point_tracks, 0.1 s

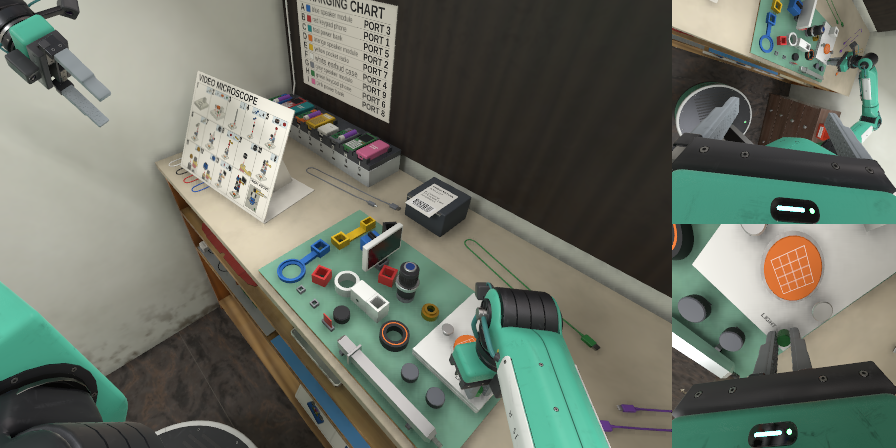R 231 268 589, 2 73 68, 99 -13 11, 16. L -379 -189 577, 64 69 34, 55 -9 -83, 110. Camera 651, -3 -73 -68
0: (497.8, 351.8, 0.507)
1: (466.4, 389.5, 0.587)
2: (487.3, 385.5, 0.591)
10: (28.4, 39.9, 0.536)
11: (97.9, 88.4, 0.523)
12: (97.9, 118.4, 0.631)

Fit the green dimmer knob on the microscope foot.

0: (498.2, 351.6, 0.507)
1: (471.0, 388.7, 0.588)
2: (482.6, 386.5, 0.590)
10: (30.1, 39.7, 0.537)
11: (99.6, 88.2, 0.524)
12: (99.1, 118.2, 0.632)
